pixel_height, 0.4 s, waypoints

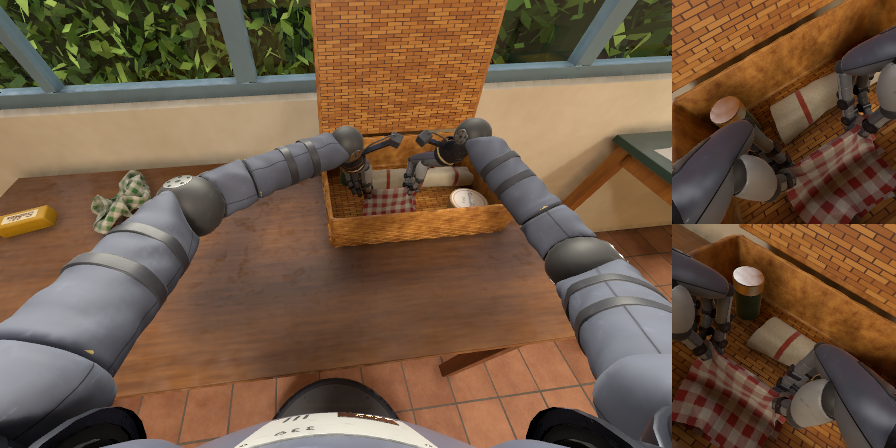R 207 515 529, -23 94 -27, -25 21 95, 0, tips 14 38 124, 21 51 126, 4 52 125, -12 46 121, -27 69 109. L 94 515 517, 29 94 -21, -3 -21 -98, 0, tips 14 -38 125, 21 -51 126, 3 -54 125, -12 -47 121, -27 -49 109. Base. Head 0 52. Camera 594, 0 79 62, 100 0 0

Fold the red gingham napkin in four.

R404191052496500499500t503518494i498487495m501497499l499501500 L366194051500500500500t502489497i500509497m501502499r500500500l500500500 B500500500 E499500
